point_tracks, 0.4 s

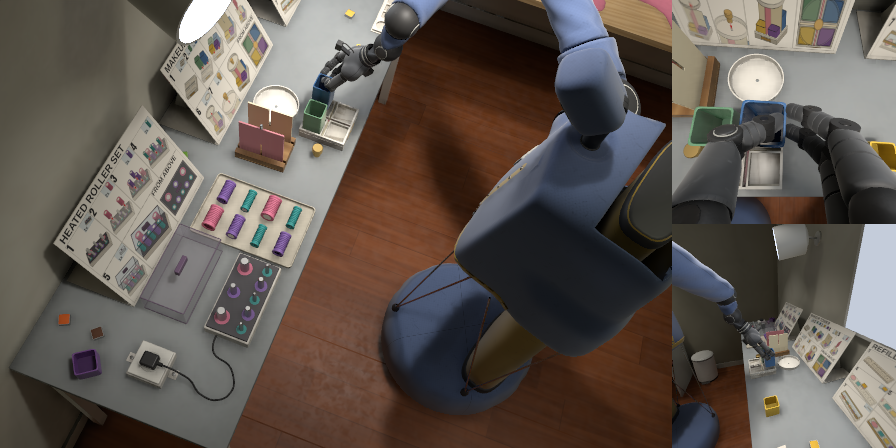R -24 -428 1953, -61 14 78, 37 -82 43, 0, tips 0 -10 176, 15 10 177, -15 10 178. Base. Camera 1680, 10 -45 -89
0: (352.7, 63.4, 1.860)
1: (325.6, 79.2, 1.949)
2: (328.1, 74.2, 1.958)
3: (0.000, -0.010, 0.176)
4: (0.015, 0.010, 0.177)
5: (-0.015, 0.010, 0.178)
base: (0.000, 0.000, 0.000)

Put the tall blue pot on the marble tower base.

0: (352.5, 64.9, 1.863)
1: (325.7, 81.5, 1.953)
2: (328.1, 76.5, 1.961)
3: (0.000, 0.009, 0.167)
4: (0.015, -0.004, 0.170)
5: (-0.015, -0.007, 0.170)
